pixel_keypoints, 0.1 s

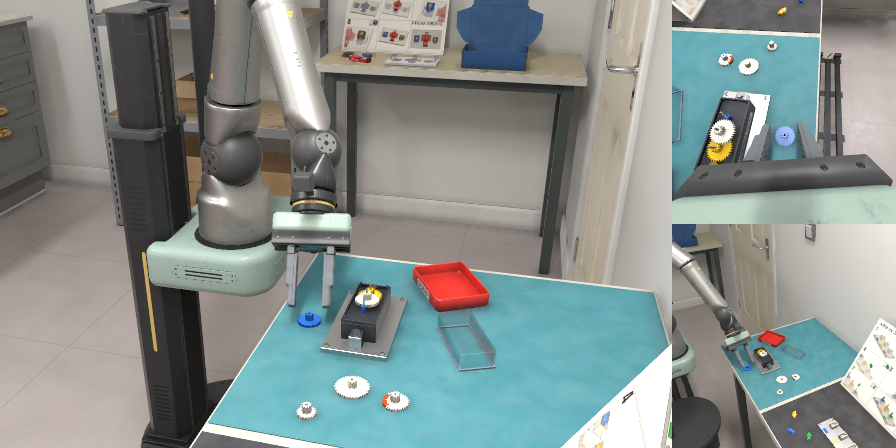R -38 105 995, -4 96 -28, -100 -3 5, 37. Camera 1340, 0 -91 -41

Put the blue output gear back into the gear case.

R476490500
